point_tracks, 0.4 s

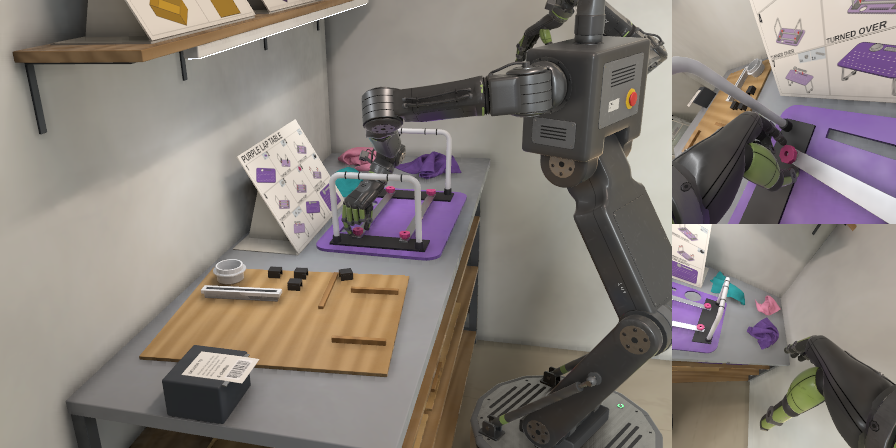R 598 -489 2077, 5 93 36, -69 -22 68, 96, tips 15 -12 123, 21 106 124, 4 106 125, -13 107 122, -28 104 102. L 61 11 1886, 5 93 36, 84 -24 49, 24, tips 16 -20 125, 15 -73 126, 7 -44 72, -10 -39 63, -21 -39 58. Base. Camera 742, -5 -93 -36
0: (537.0, 17.8, 2.033)
1: (552.6, 60.7, 2.037)
2: (518.0, 58.3, 2.116)
3: (0.015, -0.012, 0.123)
4: (0.021, 0.106, 0.124)
5: (0.004, 0.106, 0.125)
6: (-0.013, 0.107, 0.122)
7: (-0.028, 0.104, 0.102)
10: (355.7, 185.1, 1.843)
11: (364.0, 225.2, 1.897)
12: (350.8, 229.0, 1.876)
13: (0.016, -0.020, 0.125)
14: (0.015, -0.073, 0.126)
15: (0.007, -0.044, 0.072)
16: (-0.010, -0.039, 0.063)
17: (-0.021, -0.039, 0.058)
base: (0.000, 0.000, 0.000)

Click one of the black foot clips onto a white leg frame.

0: (537.1, 17.8, 2.033)
1: (552.6, 60.7, 2.037)
2: (518.0, 58.3, 2.116)
10: (355.4, 180.4, 1.838)
11: (363.8, 220.8, 1.893)
12: (350.4, 224.6, 1.871)
13: (0.015, -0.020, 0.125)
14: (0.015, -0.074, 0.126)
15: (0.006, -0.043, 0.074)
16: (-0.010, -0.039, 0.066)
17: (-0.021, -0.039, 0.059)
